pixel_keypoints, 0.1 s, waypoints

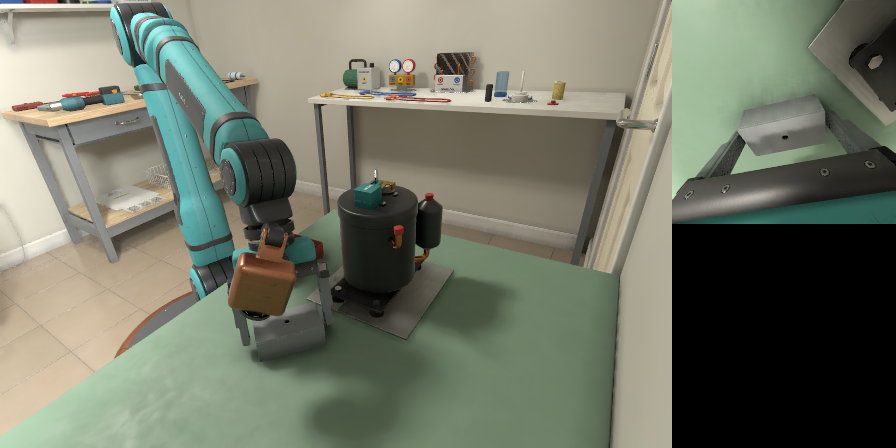R -71 148 552, 15 97 19, 96 -19 21, 110. Camera 407, -7 -88 -46

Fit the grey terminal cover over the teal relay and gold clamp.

R436532500413664503486637497
